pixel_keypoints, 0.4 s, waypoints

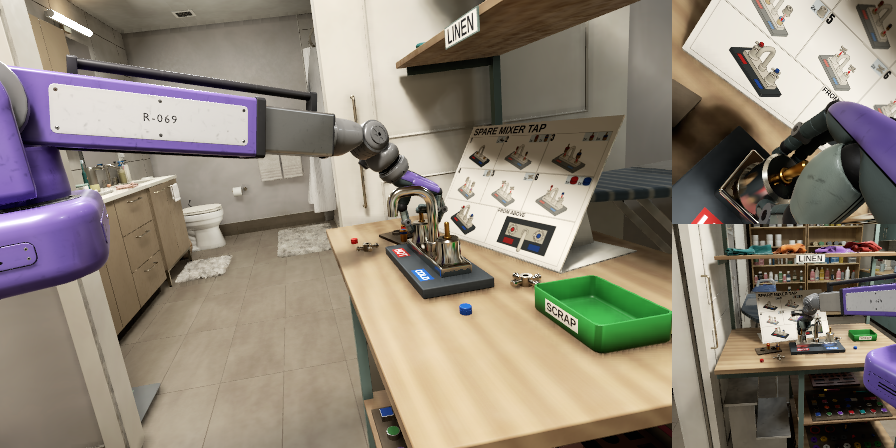R 193 2 897, 13 97 22, 96 -18 22, 38, tips 15 19 122, 24 72 123, 6 71 123, -8 30 75, -17 31 67. Base. Camera 304, -13 -97 -22

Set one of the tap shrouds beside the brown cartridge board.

R580405495575489497594484493t501515497i499491499m500492498r500498494l502498494 B500500500
